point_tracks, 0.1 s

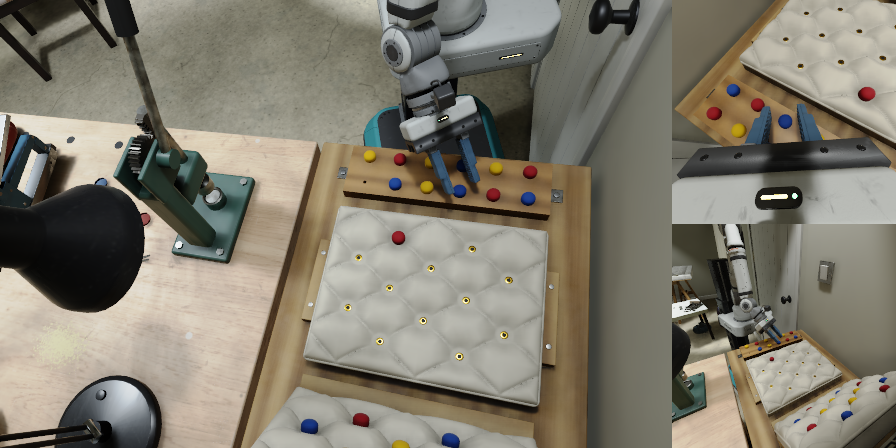R 199 -70 786, 40 88 27, -91 42 -3, 34. Camera 738, -16 -43 -89
0: (433.6, 109.1, 0.754)
1: (474.7, 172.3, 0.787)
2: (444.1, 186.6, 0.785)

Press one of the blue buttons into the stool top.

0: (433.8, 114.3, 0.765)
1: (474.3, 176.4, 0.798)
2: (444.2, 190.4, 0.797)
